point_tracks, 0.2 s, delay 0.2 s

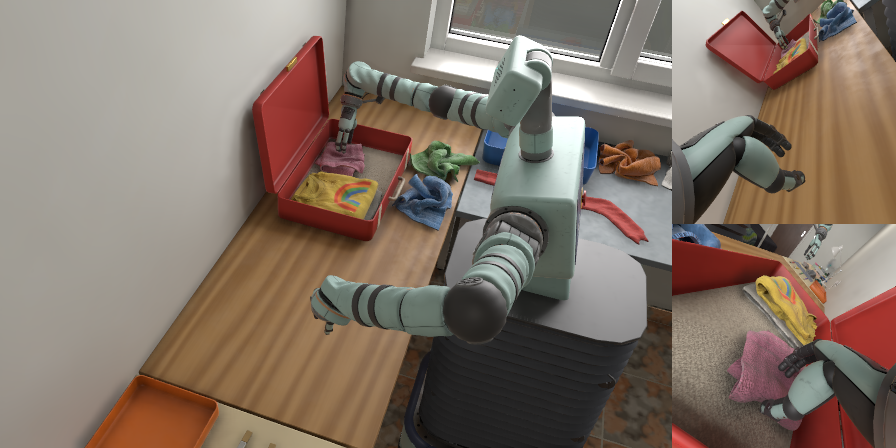R 31 -239 1957, -5 76 65, -38 58 -72, 44, tips 13 11 104, 18 68 105, 3 68 105. L -24 200 1333, -4 74 67, 32 64 -70, 31, tips 13 -17 105, 18 -61 105, 3 -61 105. Base. Camera 1171, 4 -74 -67
0: (347.8, 109.0, 1.880)
1: (349.0, 138.6, 1.980)
2: (341.2, 149.1, 1.934)
3: (0.013, 0.011, 0.104)
4: (0.018, 0.068, 0.105)
5: (0.003, 0.068, 0.105)
10: (325.3, 280.5, 1.253)
11: (327.2, 329.9, 1.315)
12: (319.6, 311.2, 1.351)
13: (0.013, -0.017, 0.105)
14: (0.018, -0.061, 0.105)
15: (0.003, -0.061, 0.105)
base: (0.000, 0.000, 0.000)

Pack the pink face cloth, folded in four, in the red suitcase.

0: (350.7, 95.7, 1.840)
1: (353.5, 125.3, 1.945)
2: (342.7, 137.3, 1.895)
3: (0.012, 0.006, 0.104)
4: (0.018, 0.073, 0.105)
5: (0.003, 0.073, 0.105)
10: (325.4, 280.5, 1.253)
11: (327.3, 329.9, 1.315)
12: (319.7, 311.2, 1.351)
13: (0.013, -0.018, 0.105)
